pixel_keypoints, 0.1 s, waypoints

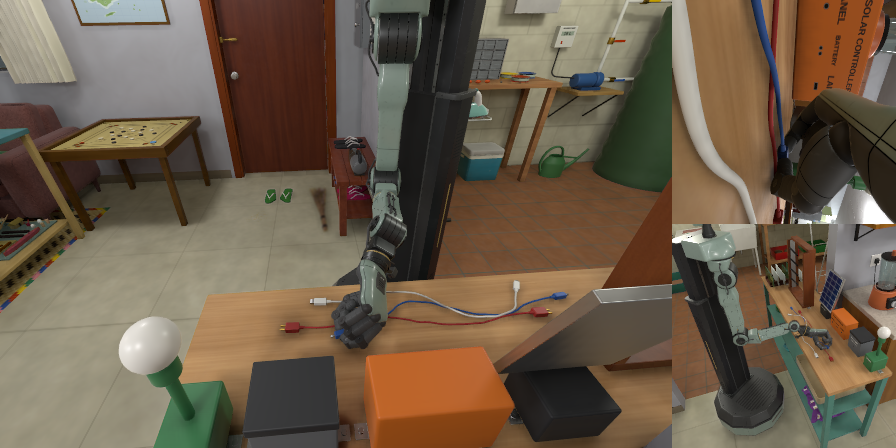R 3 234 649, -74 67 4, 32 41 -86, 1, tips 21 40 129, 24 68 131, 8 53 80, -14 49 71. Base. Camera 557, -1 -84 -55

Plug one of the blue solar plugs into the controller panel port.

R543604492499657487502665495t502507497i501494497m500500498r500501497 B500500500
